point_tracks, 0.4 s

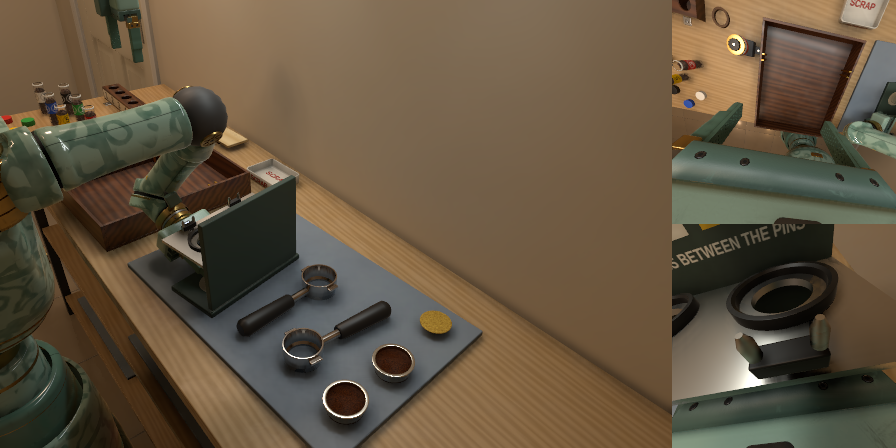R -220 84 999, 71 67 -24, -63 43 -65, 44. L -466 -388 1168, -5 82 57, 65 46 -61, 110. Base. Camera 694, 4 -82 -56
0: (179.3, 225.3, 1.028)
1: (231.9, 259.4, 1.020)
2: (206.0, 275.6, 0.978)
10: (115.4, -9.5, 1.100)
11: (137.7, 56.1, 1.128)
12: (114.1, 41.2, 1.208)
base: (0.000, 0.000, 0.000)

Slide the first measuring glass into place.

0: (172.6, 226.6, 1.022)
1: (223.3, 262.3, 1.010)
2: (201.4, 275.9, 0.975)
10: (115.3, -9.5, 1.100)
11: (137.6, 56.1, 1.128)
12: (114.1, 41.2, 1.208)
